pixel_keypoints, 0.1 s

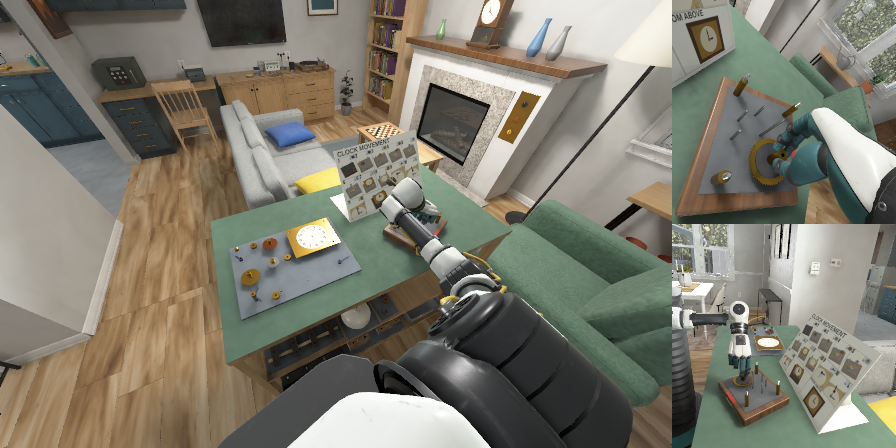R 310 -3 850, 4 71 71, 89 -35 29, 6, tips 14 35 124, 24 55 125, 5 57 126, -10 43 56, -22 41 51. Base. Head -35 46. Camera 698, 0 -69 -72

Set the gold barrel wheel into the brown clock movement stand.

R587462505578500506581497502t500519493i498491496m500489494r500500500l500500500 B500500500
